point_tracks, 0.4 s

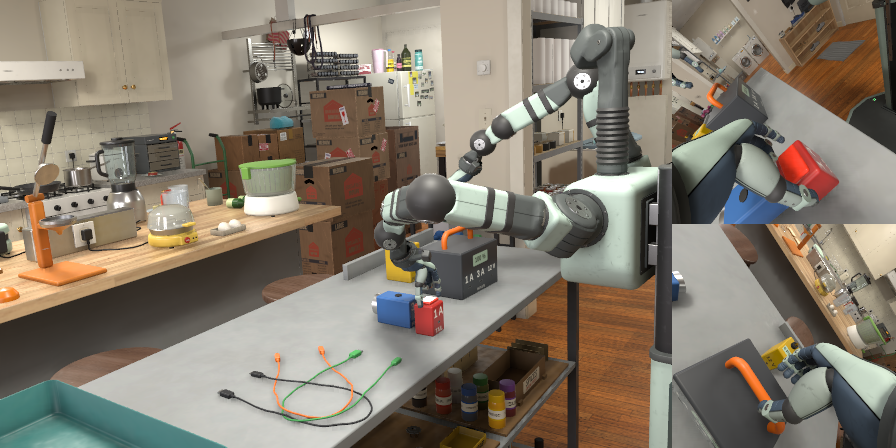R 332 -39 1793, 15 98 16, -84 4 54, 44, tips 13 11 105, 18 68 105, 4 67 105, -10 68 102. L 220 174 1517, 18 98 12, -60 20 -77, 49, tips 13 3 104, 13 -81 105, 5 -36 63, -8 -34 56. Base. Camera 573, -7 -98 -20
0: (449.0, 166.3, 1.773)
1: (465.1, 208.4, 1.775)
2: (443.6, 209.6, 1.810)
3: (0.013, 0.011, 0.105)
4: (0.018, 0.068, 0.105)
5: (0.004, 0.067, 0.105)
6: (-0.010, 0.068, 0.102)
10: (419.9, 247.2, 1.503)
11: (421.0, 301.2, 1.490)
12: (435.5, 292.5, 1.543)
13: (0.013, 0.003, 0.104)
14: (0.013, -0.081, 0.105)
15: (0.005, -0.036, 0.063)
16: (-0.008, -0.034, 0.056)
base: (0.000, 0.000, 0.000)

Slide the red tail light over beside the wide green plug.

0: (449.1, 166.2, 1.773)
1: (465.2, 208.3, 1.775)
2: (443.6, 209.5, 1.810)
3: (0.013, 0.011, 0.104)
10: (420.0, 254.0, 1.507)
11: (421.1, 307.9, 1.494)
12: (435.5, 299.0, 1.548)
